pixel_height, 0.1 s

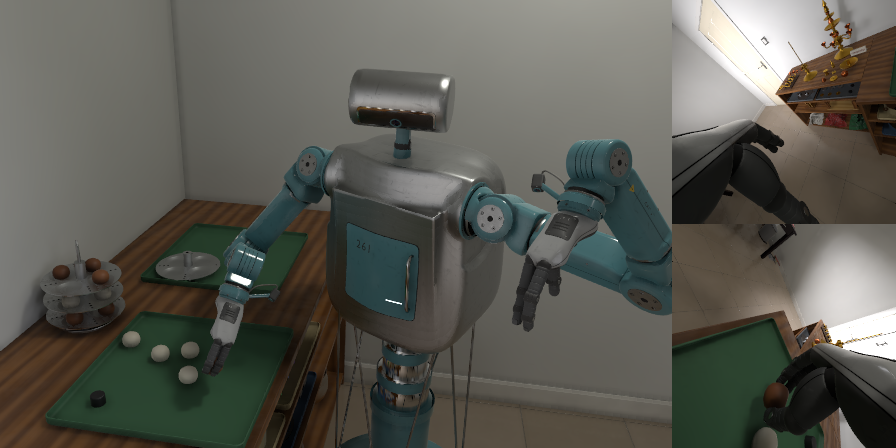R -240 768 1076, -36 93 0, -2 0 -100, 33, tips 15 23 124, 21 70 125, 4 70 125. L 307 439 778, 0 100 0, 65 0 76, 96, tips 15 12 123, 21 -106 124, 4 -106 125. Base. Camera 841, 1 38 92, 100 -2 0

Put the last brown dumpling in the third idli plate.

R214363073500510483485t501504499i499497500m500498499 L538302402 B500500500
